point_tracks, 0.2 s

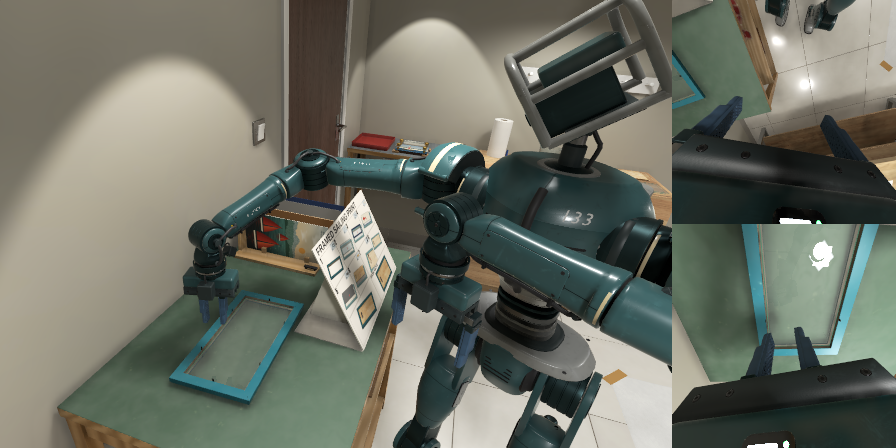R -281 216 923, -5 91 40, 100 6 -2, 30. L 145 178 630, -6 89 45, 68 37 -63, 110. Base. Camera 744, 6 -89 -45
0: (209.8, 271.6, 0.875)
1: (203.2, 315.5, 0.924)
2: (224.4, 317.0, 0.923)
10: (440.2, 271.9, 0.576)
11: (462.9, 359.0, 0.589)
12: (394.8, 314.1, 0.671)
base: (0.000, 0.000, 0.000)

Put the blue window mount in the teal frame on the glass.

0: (219.4, 254.3, 0.911)
1: (214.3, 297.2, 0.960)
2: (230.8, 297.2, 0.964)
10: (440.2, 271.9, 0.576)
11: (463.0, 359.1, 0.589)
12: (394.8, 314.1, 0.671)
